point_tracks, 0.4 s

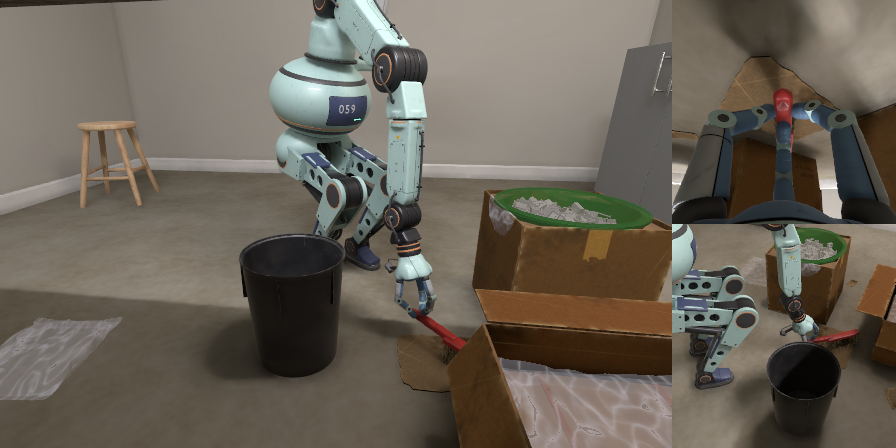R 218 224 946, 20 98 2, 98 -20 5, 15, tips 0 -19 145, 17 8 145, -9 4 140. Camera 618, -1 -94 -34
0: (411.0, 264.9, 0.943)
1: (413.4, 312.2, 0.945)
2: (426.8, 309.3, 0.947)
3: (0.000, -0.019, 0.145)
4: (0.017, 0.008, 0.145)
5: (-0.009, 0.004, 0.140)

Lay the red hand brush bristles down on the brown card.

0: (411.4, 265.4, 0.942)
1: (413.2, 312.7, 0.945)
2: (427.3, 309.7, 0.947)
3: (0.000, -0.021, 0.145)
4: (0.019, 0.009, 0.145)
5: (-0.011, 0.006, 0.140)
